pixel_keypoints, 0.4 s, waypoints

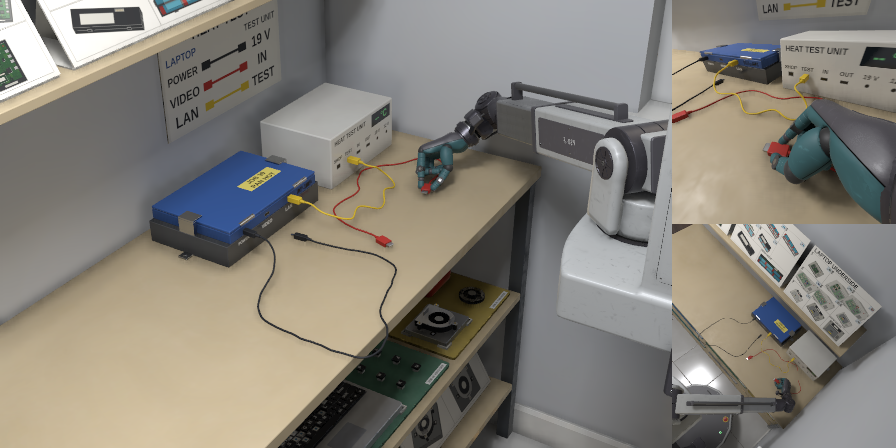R 210 -91 2227, -23 97 -12, -93 -18 33, 1, tips 16 32 121, 16 62 122, 7 33 80, -8 30 73, -16 30 64. Base. Camera 1074, -2 -86 -51

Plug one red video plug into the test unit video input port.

R604349492591423494585421494t502526488i505473490m500499494r500498494l500499496
